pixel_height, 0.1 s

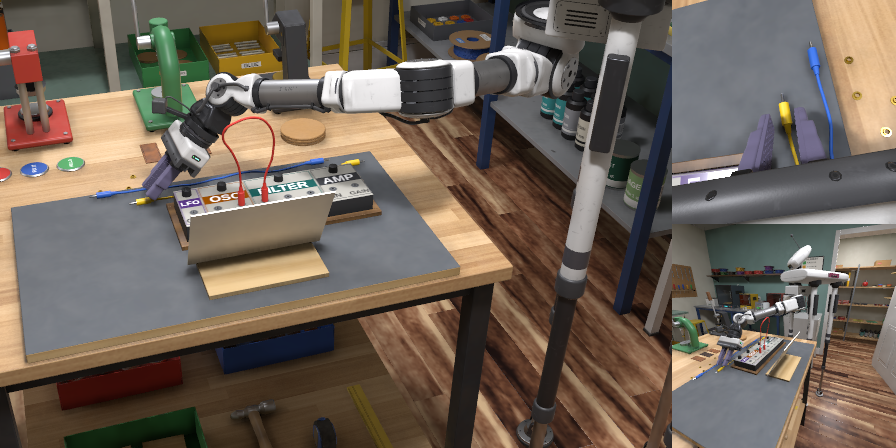R -320 860 1410, -64 73 -25, -37 0 93, 23. Base. Camera 909, 1 55 83, 100 -2 0

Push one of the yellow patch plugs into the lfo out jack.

R146193039501500501500
